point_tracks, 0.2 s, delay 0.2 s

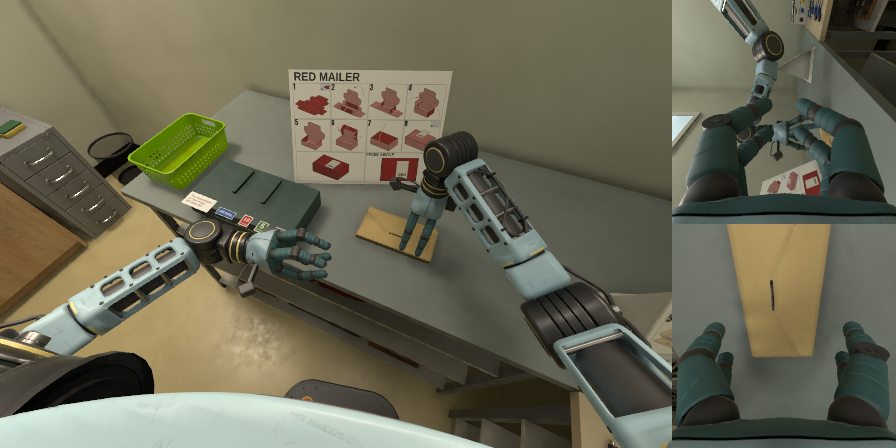R 200 5 650, 0 58 82, 42 -74 53, 112, tips 19 -69 129, 19 69 130, -19 69 129, -19 -69 130. L -27 65 489, 98 14 -10, 0 58 81, 24, tips 18 20 131, 19 -20 131, -19 -20 131, -19 21 131. Base. Head 10 54. Camera 1395, 0 -58 -81
0: (432.0, 191.9, 0.552)
1: (410.1, 246.6, 0.616)
2: (424.1, 206.0, 0.685)
3: (0.019, -0.069, 0.129)
4: (0.019, 0.069, 0.130)
5: (-0.019, 0.069, 0.129)
6: (-0.019, -0.069, 0.130)
10: (257.5, 248.7, 0.501)
11: (320.8, 264.1, 0.507)
12: (319.7, 252.7, 0.471)
13: (0.018, 0.020, 0.131)
14: (0.019, -0.020, 0.131)
15: (-0.019, -0.020, 0.131)
16: (-0.019, 0.021, 0.131)
base: (0.000, 0.000, 0.000)
head: (0.181, 0.949)

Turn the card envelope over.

0: (429.3, 196.0, 0.561)
1: (408.0, 249.5, 0.624)
2: (422.0, 209.1, 0.694)
5: (-0.019, 0.069, 0.130)
6: (-0.019, -0.069, 0.129)
10: (257.5, 249.0, 0.501)
11: (320.9, 265.6, 0.510)
12: (319.6, 251.9, 0.467)
13: (0.018, 0.026, 0.131)
14: (0.019, -0.026, 0.131)
15: (-0.019, -0.027, 0.131)
16: (-0.019, 0.027, 0.131)
